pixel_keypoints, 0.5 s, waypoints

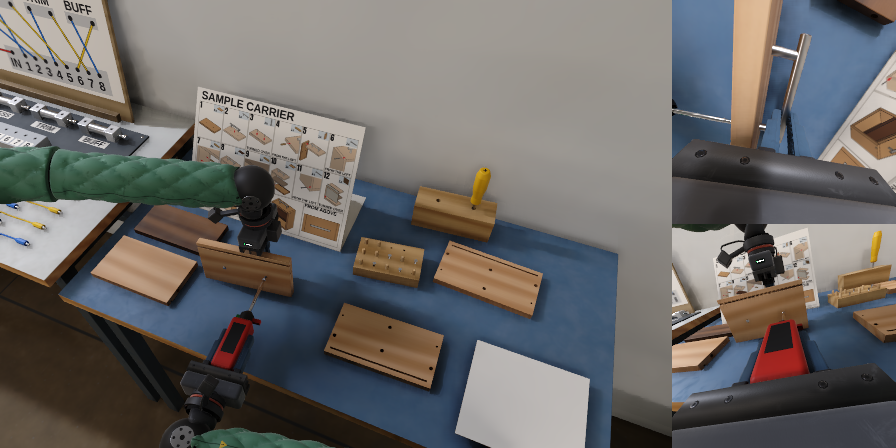R -194 225 946, 26 -70 67, 96 20 -17, 42. L -160 72 1077, 0 67 74, 25 -72 65, 11. Base. Camera 931, 0 -65 -76

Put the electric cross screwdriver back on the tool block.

R376752506390662503414671505 L421492500429542497426552503 B500500500
